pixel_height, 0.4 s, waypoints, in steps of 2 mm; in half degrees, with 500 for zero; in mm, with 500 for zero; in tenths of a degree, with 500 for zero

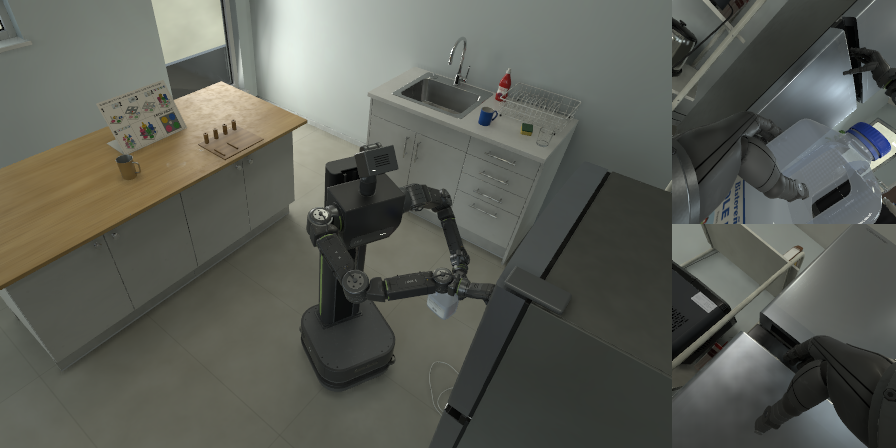R 582 1153 925, 74 53 -41, 47 -85 -25, 80, tips 13 -7 104, 17 85 105, 3 86 105, -10 87 103, -24 86 87. L 544 1438 1226, -75 0 -66, -66 0 75, 62, tips 13 -2 105, 17 -76 106, 2 -76 105, -12 -77 102, -24 -76 91. Base. Camera 2287, 2 66 75, 100 -4 0

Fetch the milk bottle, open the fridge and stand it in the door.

R508308567501500500495t500503500i500500500m500499500r500498500l500500501 L453288425501500500485t508458491i500520499m501512499r500505500l500503501 B500500501
